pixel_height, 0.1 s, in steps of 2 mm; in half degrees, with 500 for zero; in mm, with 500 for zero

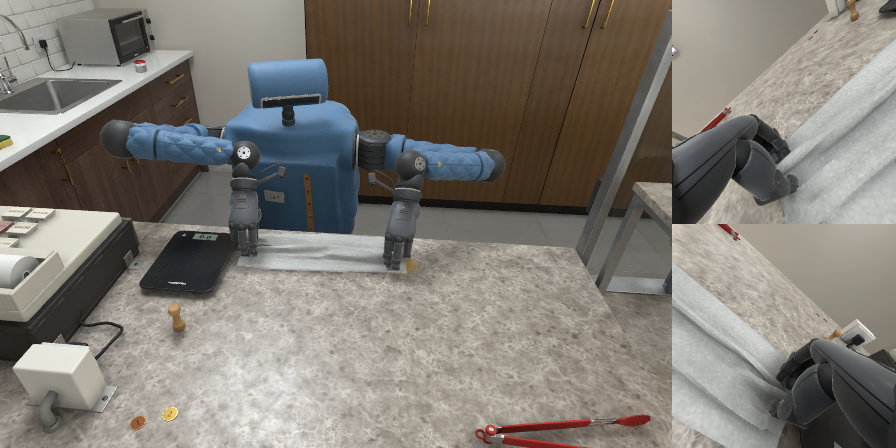R -208 635 849, 0 100 -1, -2 -1 -100, 25, tips 17 26 124, 25 68 125, 6 67 125, -13 41 65. L 133 635 802, -1 100 -2, 20 2 98, 24, tips 17 -27 123, 25 -66 125, 6 -69 125, -13 -41 63. Camera 1552, 0 56 83, 100 0 0

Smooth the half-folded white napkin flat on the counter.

R251247456501500500549t500473500i503526500m500524500r500500502 L391259456501500500550t500527501i503472500m500475500r500500503
